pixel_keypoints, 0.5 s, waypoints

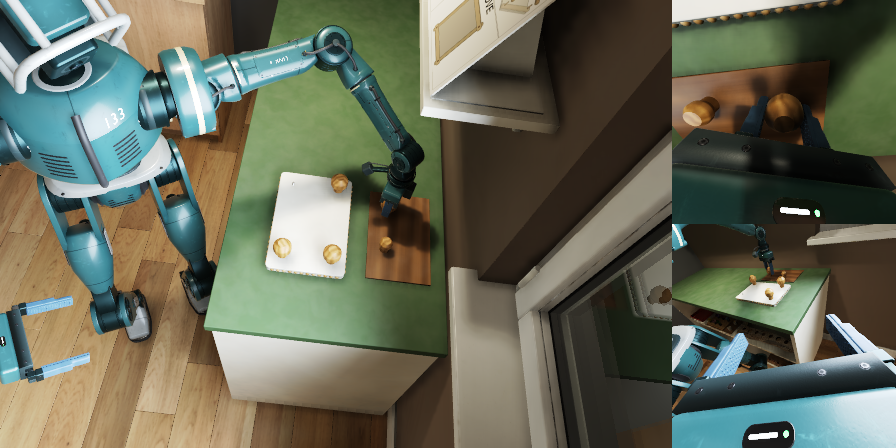R -474 191 916, 80 -17 58, 48 77 -43, 110. L 144 -50 1370, -12 52 85, 40 -75 52, 44. Base. Camera 1165, 11 -51 -85

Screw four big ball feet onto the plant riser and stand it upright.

R160687500 L543413445538444448535470451 B500500500
